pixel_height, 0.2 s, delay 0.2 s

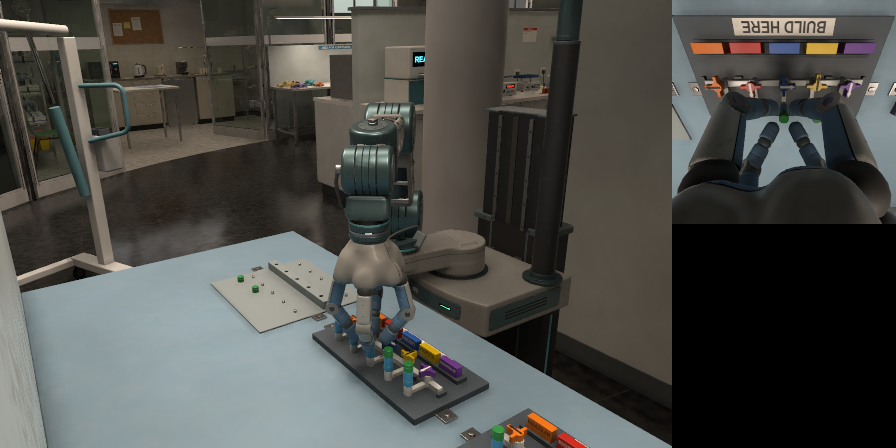R 42 432 738, 1 100 0, -22 0 -98, 28, tips 0 -23 157, 23 0 157, 0 23 157, -23 0 157. Base. Camera 502, -1 32 95, 100 3 0

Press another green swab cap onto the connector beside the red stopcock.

R368319091t500500501i500500501m500500500r500500501 B500500500
